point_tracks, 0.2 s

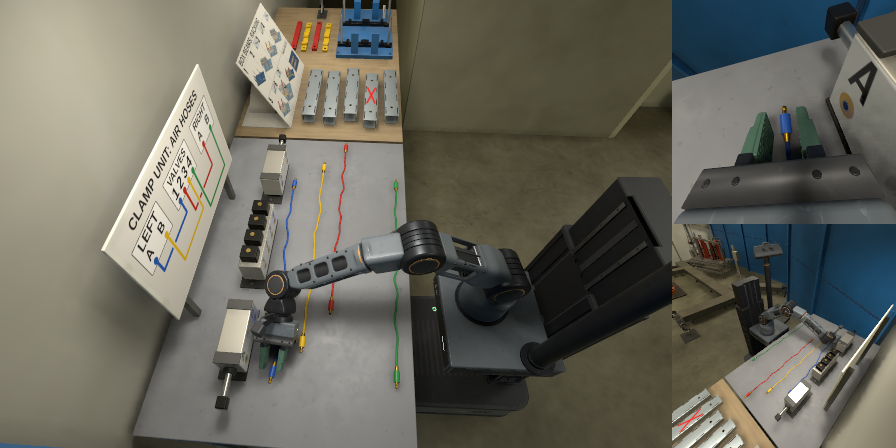R -153 335 856, -13 99 -10, -99 -12 10, 31. Base. Camera 924, -2 -57 -82
0: (278.6, 311.8, 0.868)
1: (281.5, 364.1, 0.853)
2: (261.0, 360.7, 0.859)
base: (0.000, 0.000, 0.000)

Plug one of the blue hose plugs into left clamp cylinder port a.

0: (279.0, 313.3, 0.872)
1: (280.5, 365.2, 0.857)
2: (262.7, 362.2, 0.862)
